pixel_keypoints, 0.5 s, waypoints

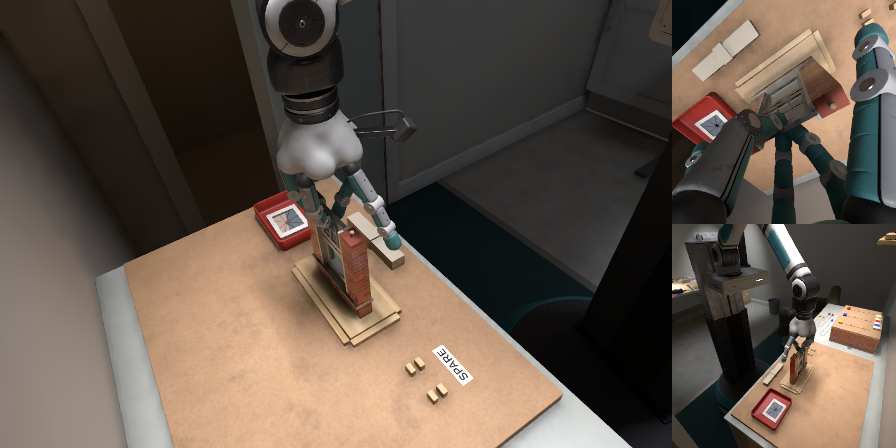R -8 -14 560, 12 73 67, -83 44 -33, 3, tips 0 -9 147, 94 -30 143, 6 8 147, -6 7 147, -89 -29 145. Camera 551, -11 -73 -67

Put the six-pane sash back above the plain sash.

R481368503502478504485491502t500499500i500500500m501500500r500501500l500500500
